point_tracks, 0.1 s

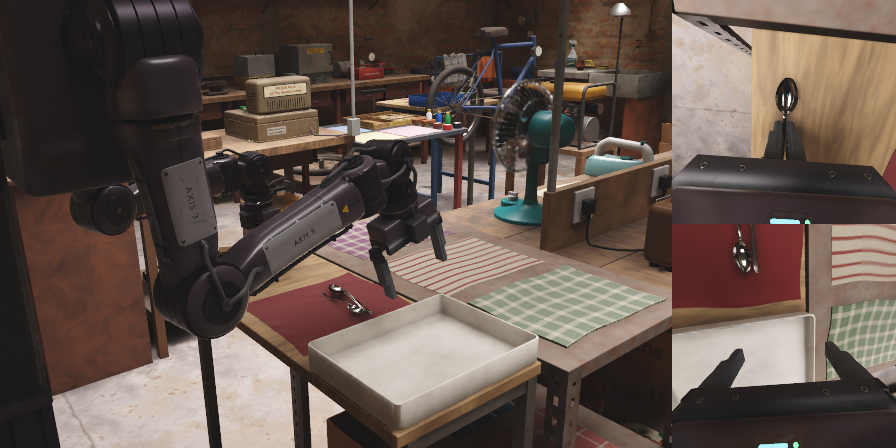R 134 80 1065, 28 84 46, 76 -49 44, 110. L -162 72 1459, 8 94 33, 59 23 -78, 5. Base. Camera 526, -3 -95 -30
0: (398.2, 209.7, 1.009)
1: (387.0, 291.3, 1.036)
2: (441.3, 251.0, 1.093)
10: (258.3, 204.7, 1.419)
11: (267.3, 255.6, 1.450)
12: (261.9, 252.7, 1.469)
base: (0.000, 0.000, 0.000)

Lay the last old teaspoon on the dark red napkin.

0: (398.2, 209.8, 1.009)
1: (387.0, 291.4, 1.036)
2: (441.3, 251.0, 1.093)
10: (257.4, 203.8, 1.418)
11: (266.6, 254.2, 1.451)
12: (262.3, 252.0, 1.466)
